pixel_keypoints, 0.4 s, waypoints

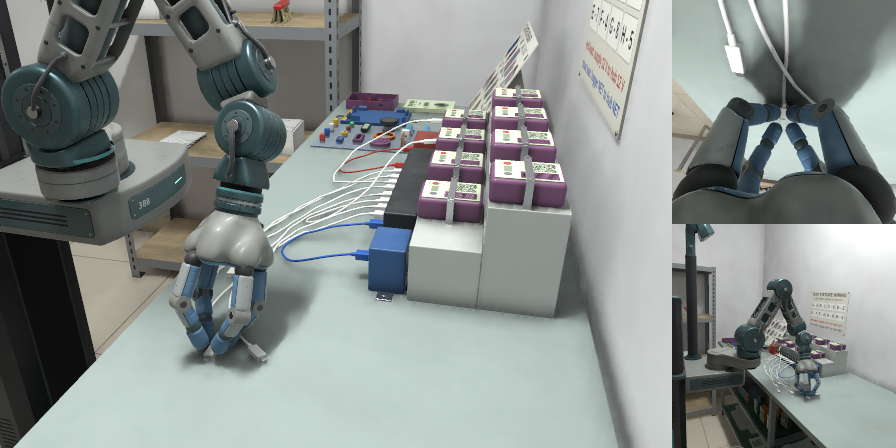R -154 142 743, -19 98 4, 59 15 -80, 16, tips 0 -19 157, 17 0 157, 0 17 157, -16 0 157. Base. Camera 1276, -1 -90 -44

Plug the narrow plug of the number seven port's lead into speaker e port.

R395527500371658502385673497t500501500i502500500m500500501r500500501 B500500500
